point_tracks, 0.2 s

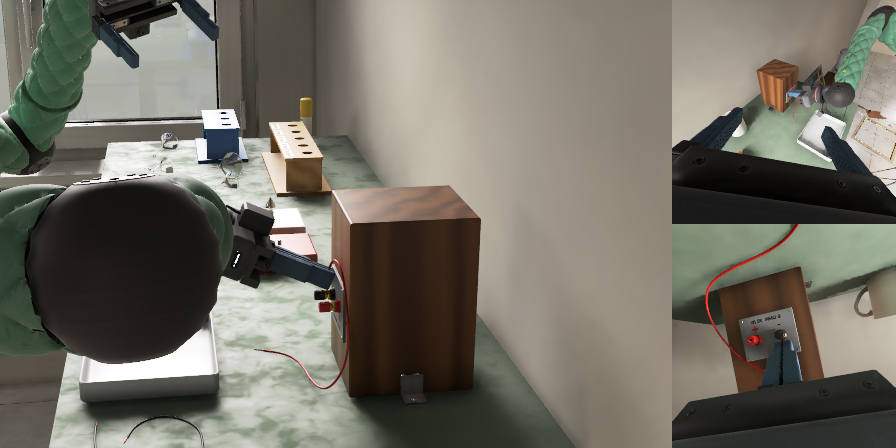R -16 58 1192, 90 36 25, -14 -31 94, 1. L -212 -234 1368, 61 64 -47, -78 38 -50, 110. Base. Camera 537, 0 -95 -31
0: (221.6, 237.3, 1.162)
1: (321.6, 278.2, 1.182)
2: (319.2, 271.5, 1.202)
10: (122.8, -7.6, 1.425)
11: (126.9, 57.0, 1.336)
12: (213.0, 27.6, 1.401)
base: (0.000, 0.000, 0.000)

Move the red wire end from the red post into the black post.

0: (221.8, 239.1, 1.163)
1: (321.8, 279.8, 1.183)
2: (319.5, 273.5, 1.202)
10: (123.0, -7.7, 1.424)
11: (127.0, 57.1, 1.336)
12: (213.1, 27.6, 1.401)
